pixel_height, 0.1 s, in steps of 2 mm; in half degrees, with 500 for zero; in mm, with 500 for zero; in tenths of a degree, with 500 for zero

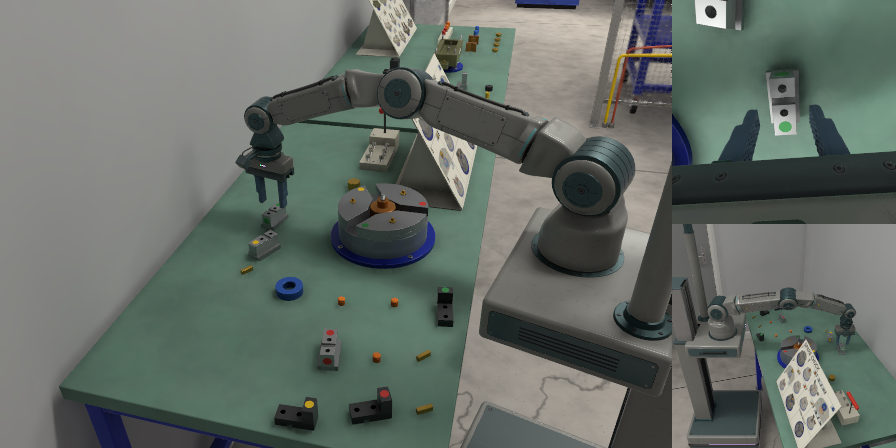R -185 772 1294, 0 100 0, -88 0 47, 50. Base. Camera 1679, -2 55 84, 100 4 0

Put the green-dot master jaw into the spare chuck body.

R273204445500502500500 B500500500
